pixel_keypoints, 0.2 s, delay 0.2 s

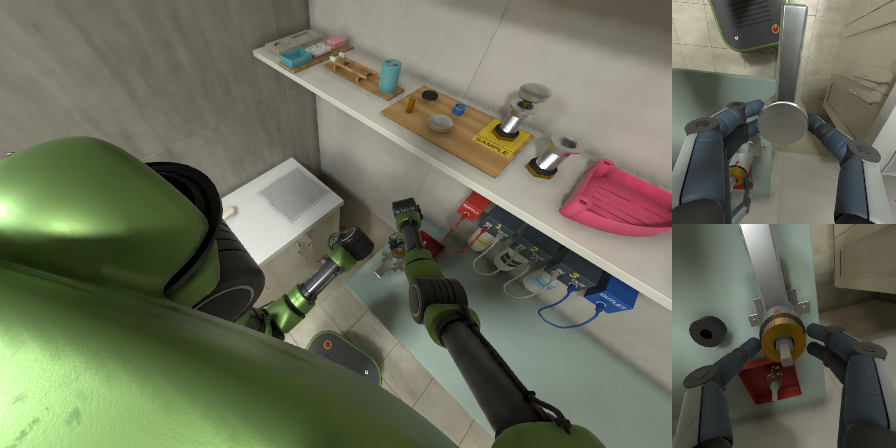R 265 109 938, -5 47 88, -57 -73 36, 50, tips 0 -34 145, 12 33 146, -12 33 147. L 18 139 840, 4 57 82, -68 -59 44, 41, tips 0 30 145, 12 -29 146, -12 -27 146. Base. Camera 976, 0 -53 -85

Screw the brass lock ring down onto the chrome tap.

R572517505571538516554537484t500500500i500500500m500499500 L503530500499548496508560504t500474491i500523492m500520494 B500500500
